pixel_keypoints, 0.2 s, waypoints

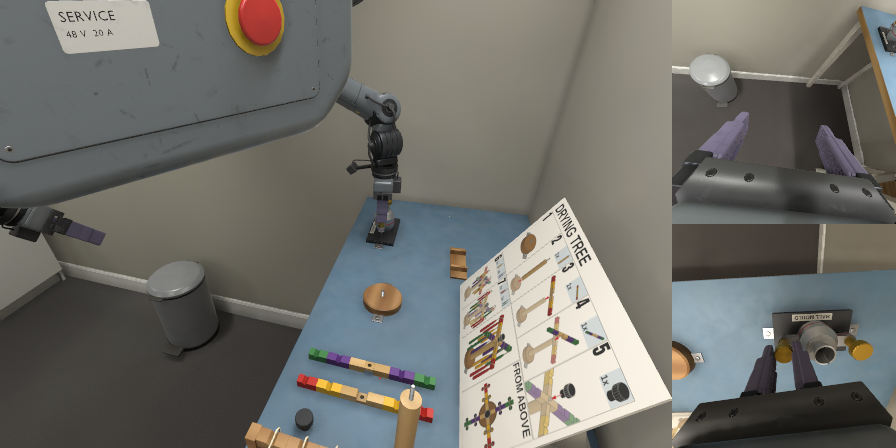R 129 -24 975, 2 85 52, 16 -52 84, 25. L -553 22 760, 39 37 84, 87 14 -47, 94. Camera 587, -3 -85 -53

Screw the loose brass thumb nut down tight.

R547427499541490506547482493 L186480500
